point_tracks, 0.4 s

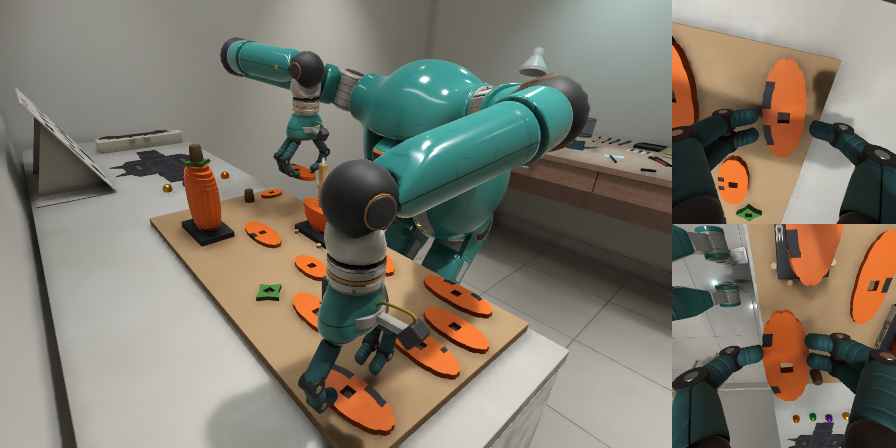R -78 -122 892, -8 86 51, -77 27 -57, 42, tips 0 -29 130, 12 28 131, -12 31 131. L 17 188 439, -2 90 44, -68 31 -67, 51, tips 0 35 132, 12 -33 132, -12 -34 133. Base. Camera 1206, 1 -90 -44
0: (304.4, 123.2, 0.831)
1: (313.0, 170.2, 0.910)
2: (292.1, 175.2, 0.875)
3: (0.000, -0.029, 0.130)
4: (0.012, 0.028, 0.131)
5: (-0.012, 0.031, 0.131)
10: (353.3, 299.5, 0.387)
11: (328.3, 399.7, 0.416)
12: (367.4, 364.5, 0.463)
13: (0.000, 0.035, 0.132)
14: (0.012, -0.033, 0.132)
15: (-0.012, -0.034, 0.133)
base: (0.000, 0.000, 0.000)

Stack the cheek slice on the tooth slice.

0: (315.5, 85.5, 0.746)
1: (320.9, 141.5, 0.820)
2: (303.7, 144.5, 0.794)
3: (0.000, -0.017, 0.125)
4: (0.012, 0.019, 0.128)
5: (-0.012, 0.021, 0.128)
10: (353.5, 299.1, 0.387)
11: (328.2, 399.6, 0.415)
12: (367.8, 364.0, 0.463)
13: (0.000, 0.035, 0.131)
15: (-0.012, -0.034, 0.132)
